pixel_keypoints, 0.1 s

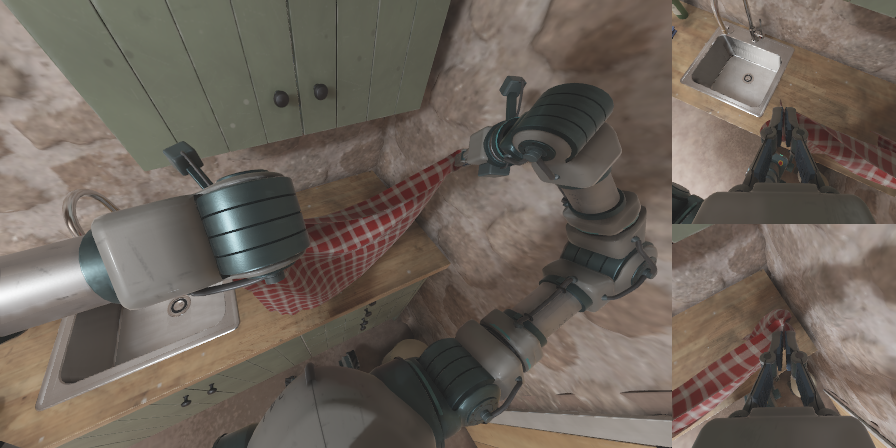R 274 -138 480, 7 -10 99, 99 8 -6, 2. L -169 11 359, -50 5 86, 70 -56 44, 2. Base. Head -20 52. Camera 1685, 0 -62 -78

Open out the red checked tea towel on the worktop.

R662381501622402500629402501 L404505504400504500390513506 B500500500
